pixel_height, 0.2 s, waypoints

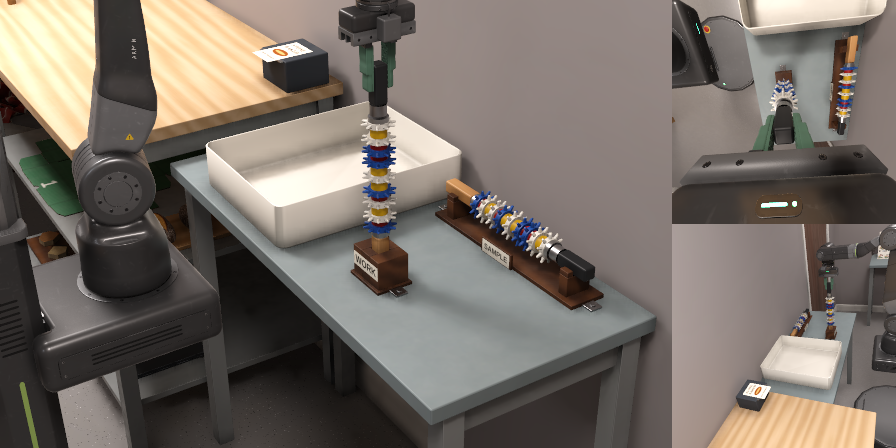R 44 616 1563, 0 100 0, 87 0 50, 24. Base. Camera 979, -2 49 87, 100 4 0

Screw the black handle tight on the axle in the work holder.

R377080364500500500524 B500500500
